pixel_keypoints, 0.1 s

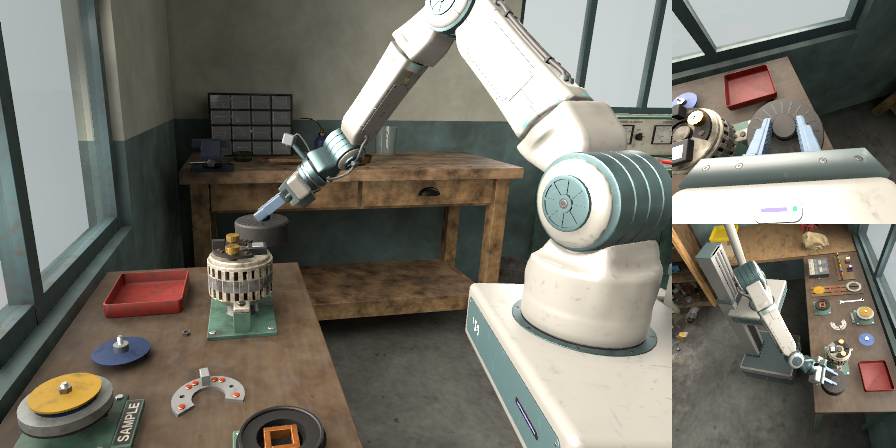R -158 -25 1019, -79 59 19, 4 -27 96, 34. Base. Camera 412, 2 -96 -27

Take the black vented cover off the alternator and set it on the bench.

R469469525427518542429514510 B500500500
